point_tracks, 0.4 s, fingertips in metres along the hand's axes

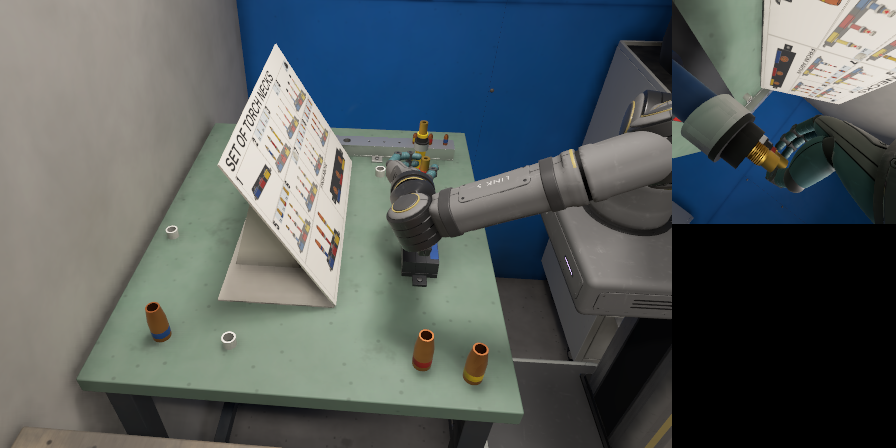R 151 -101 872, 66 -34 67, -74 -43 51, 24, tips 12 21 104, 19 59 105, 5 57 104. Base. Camera 627, 0 -77 -64
0: (381.1, 184.3, 0.792)
1: (434.0, 168.8, 0.861)
2: (412.7, 159.3, 0.883)
3 thumb: (0.012, 0.021, 0.104)
4 index: (0.019, 0.059, 0.105)
5 middle: (0.005, 0.057, 0.104)
base: (0.000, 0.000, 0.000)

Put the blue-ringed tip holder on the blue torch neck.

0: (381.2, 181.2, 0.788)
1: (434.9, 166.3, 0.856)
2: (412.3, 156.4, 0.880)
3 thumb: (0.012, 0.019, 0.104)
4 index: (0.020, 0.059, 0.106)
5 middle: (0.005, 0.060, 0.105)
